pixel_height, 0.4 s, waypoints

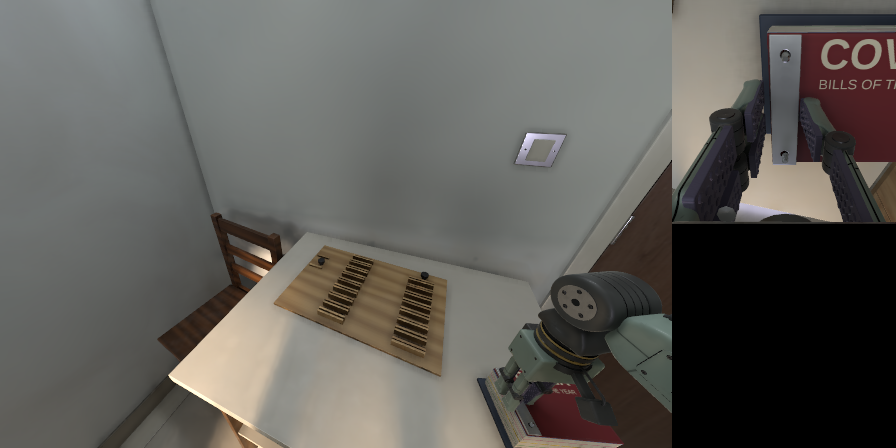R 331 469 197, 0 100 1, 100 0 -8, 28. Base. Camera 552, 0 50 87, 100 0 0

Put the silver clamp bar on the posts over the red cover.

R519392086500500500504 B500500500
